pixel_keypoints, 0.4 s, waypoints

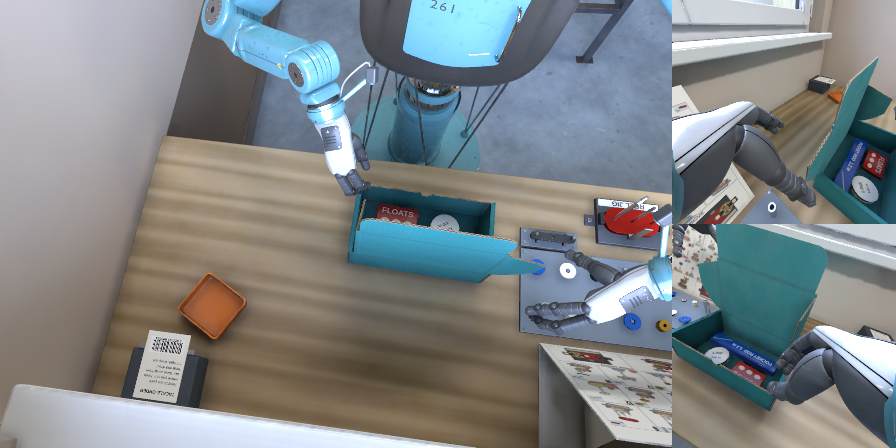R 52 -91 918, 45 33 83, -10 94 -32, 23, tips 16 28 124, 21 66 125, 5 65 125. L 344 95 779, -49 -12 86, 61 -75 25, 96, tips 15 12 123, 21 -106 124, 4 -106 125. Base. Camera 969, 0 -33 -94

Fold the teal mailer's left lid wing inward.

R543396559562432554560460551t500500500i501500500m500500500 L795646495737568494698652492t500500500i500500500m500500500 B501500500
